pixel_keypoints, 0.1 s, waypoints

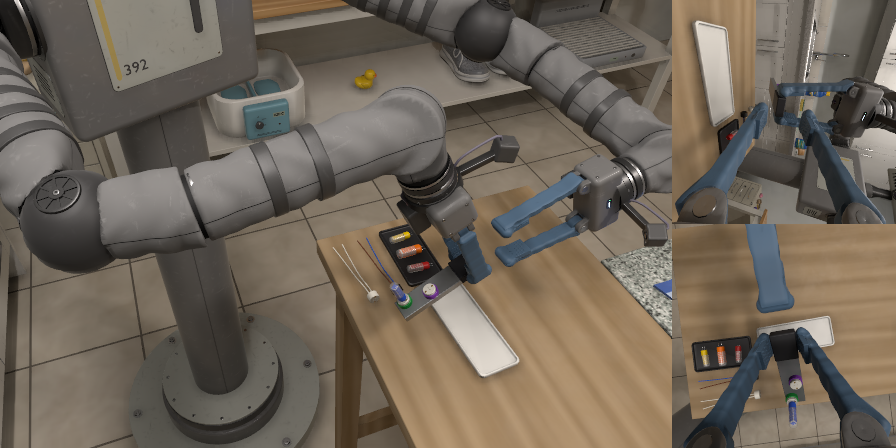R 176 47 774, 42 58 69, 37 59 -72, 31. L 231 21 779, -89 45 -9, -27 -67 -69, 44. Camera 695, 0 -72 -70

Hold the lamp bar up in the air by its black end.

R604471499622537496639567505 L731478500
